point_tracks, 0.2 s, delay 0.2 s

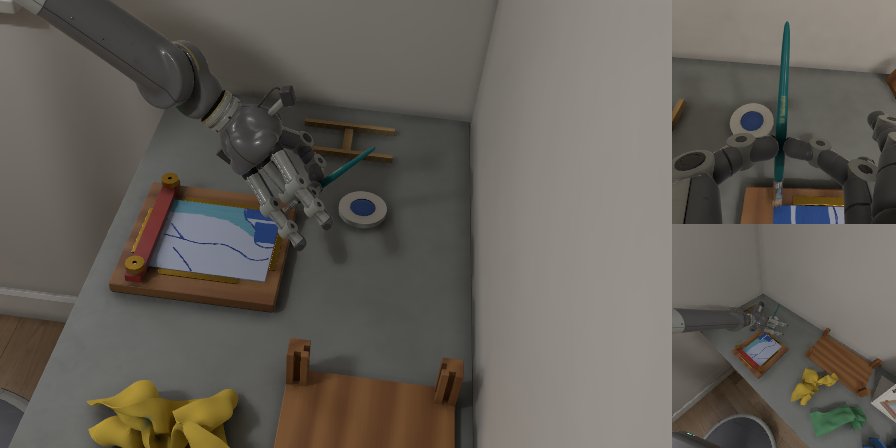R -26 -58 1224, 74 56 37, -12 66 -74, 4, tips 0 -18 158, 30 100 174, 0 10 160, -30 100 174. Base. Camera 905, 6 -72 -69
0: (257.5, 139.4, 1.180)
1: (319.1, 180.9, 1.234)
2: (316.9, 190.7, 1.215)
3: (0.000, -0.018, 0.158)
4: (0.030, 0.100, 0.174)
5: (0.000, 0.010, 0.160)
6: (-0.030, 0.100, 0.174)
base: (0.000, 0.000, 0.000)

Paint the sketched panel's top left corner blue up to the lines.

0: (257.5, 133.4, 1.172)
1: (319.4, 176.1, 1.224)
2: (317.6, 184.2, 1.209)
3: (0.000, -0.015, 0.156)
5: (0.000, 0.005, 0.158)
